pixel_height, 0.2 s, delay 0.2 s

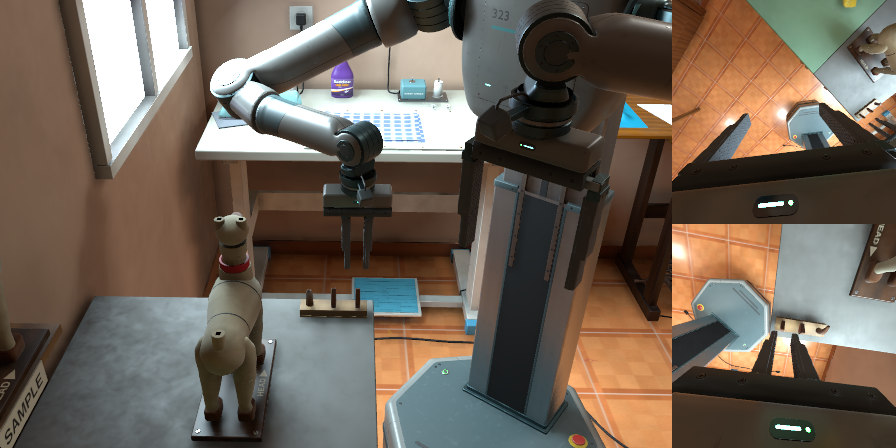R 40 786 1133, 0 100 1, -100 0 2, 26. L 217 462 679, 0 100 0, -77 0 64, 128. Base. Camera 920, 0 52 85, 100 0 0

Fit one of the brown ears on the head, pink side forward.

R357279085500500500500 L517254458500500500500 B500500500
